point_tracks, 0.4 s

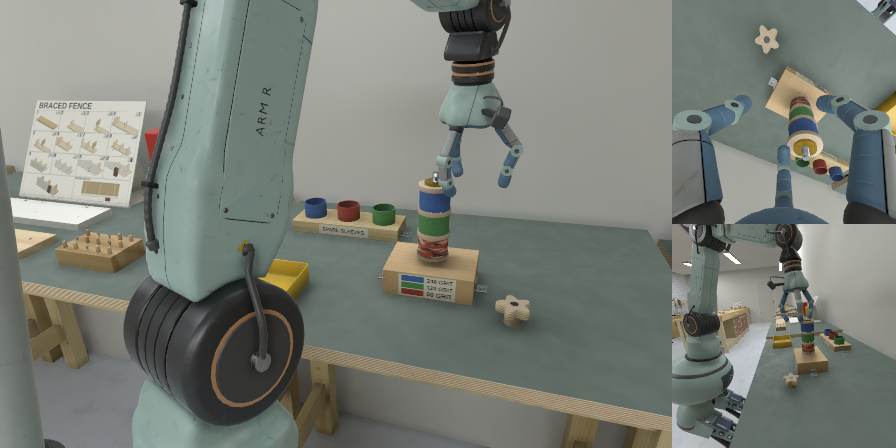R 214 -73 732, 10 90 43, -93 -6 35, 82, tips 0 -49 146, 42 25 146, -42 24 146. Base. Camera 458, -5 -92 -40
0: (471.1, 101.1, 0.681)
1: (503.3, 178.2, 0.714)
2: (437.1, 176.5, 0.750)
3: (0.000, -0.049, 0.146)
4: (0.042, 0.025, 0.146)
5: (-0.042, 0.024, 0.146)
base: (0.000, 0.000, 0.000)

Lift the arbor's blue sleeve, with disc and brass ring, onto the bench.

0: (440.3, 89.5, 0.733)
1: (468.3, 164.1, 0.763)
2: (407.5, 160.9, 0.798)
3: (0.000, -0.049, 0.147)
4: (0.043, 0.025, 0.146)
